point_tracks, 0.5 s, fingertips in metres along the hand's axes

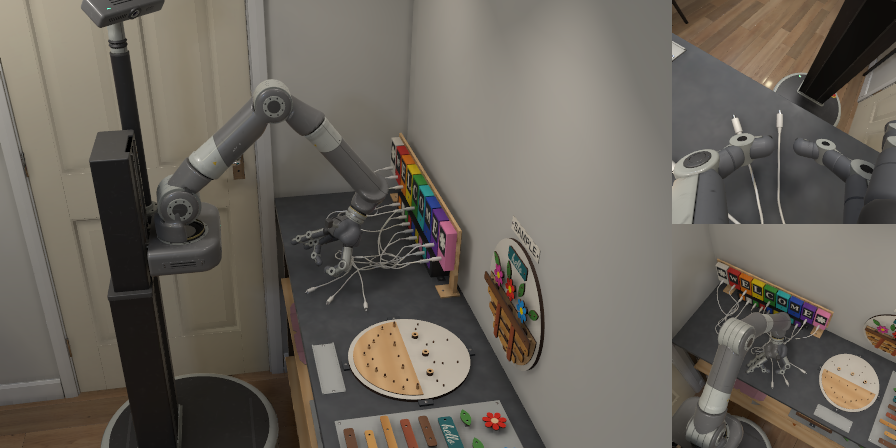R -41 132 2209, -53 84 15, -59 -49 64, 22, tips 0 -24 158, 30 125 157, 0 21 160, -30 125 157. Base. Camera 2144, -1 -86 -50
0: (342.5, 233.8, 2.191)
1: (325.2, 271.0, 2.196)
2: (317.1, 263.6, 2.222)
3 thumb: (0.000, -0.024, 0.158)
4 index: (0.030, 0.125, 0.157)
5 middle: (0.000, 0.021, 0.160)
6 ring: (-0.030, 0.125, 0.157)
base: (0.000, 0.000, 0.000)

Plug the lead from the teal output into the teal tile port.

0: (340.3, 239.6, 2.196)
1: (323.2, 276.8, 2.201)
2: (315.0, 269.3, 2.227)
4 index: (0.030, 0.125, 0.156)
